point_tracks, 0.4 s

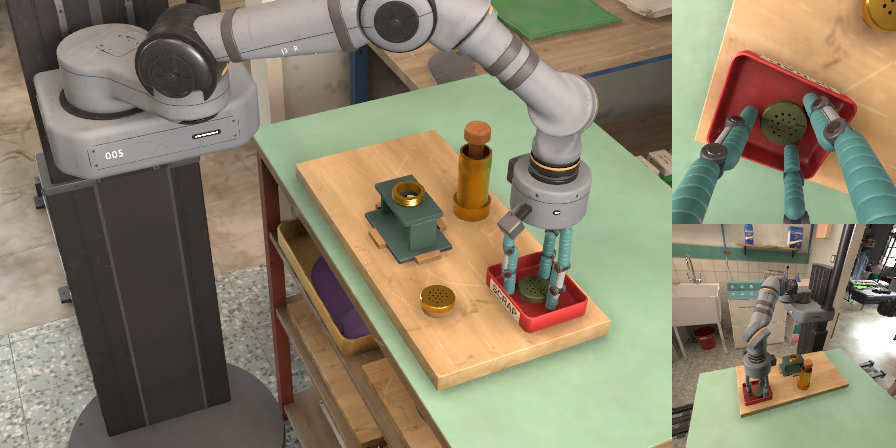R 283 86 1353, 1 78 62, -100 0 2, 57. Base. Camera 962, -2 -79 -62
0: (544.7, 217.1, 1.279)
1: (561.7, 283.6, 1.352)
2: (507.1, 283.7, 1.354)
base: (0.000, 0.000, 0.000)

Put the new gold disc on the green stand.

0: (545.2, 187.8, 1.247)
1: (562.8, 257.5, 1.320)
2: (506.9, 257.7, 1.322)
